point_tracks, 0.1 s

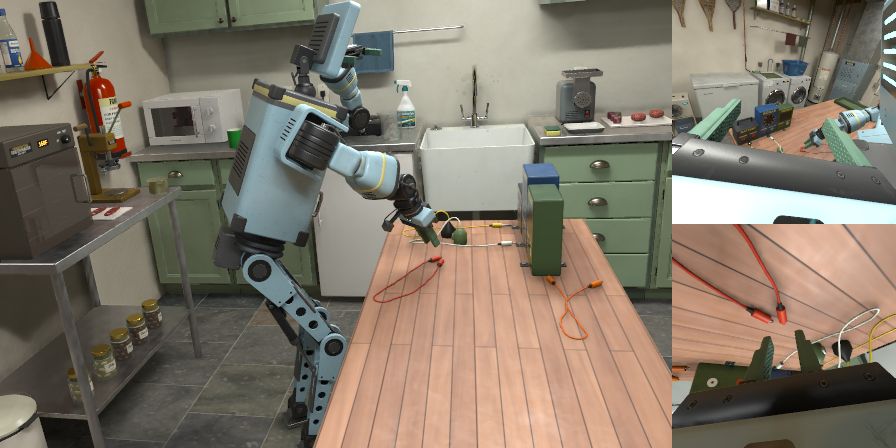R 272 47 1712, 49 70 52, -54 -23 81, 30. L 100 -562 2008, 66 25 -71, -74 35 -57, 110. Base. Camera 682, -8 -94 -32
0: (412.2, 209.7, 1.650)
1: (435.9, 241.7, 1.692)
2: (424.3, 237.3, 1.733)
10: (340.9, 53.3, 2.093)
11: (350.8, 59.0, 1.971)
12: (378.4, 51.5, 2.045)
base: (0.000, 0.000, 0.000)

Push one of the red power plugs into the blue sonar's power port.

0: (411.6, 216.3, 1.662)
1: (434.8, 248.0, 1.704)
2: (425.3, 243.9, 1.740)
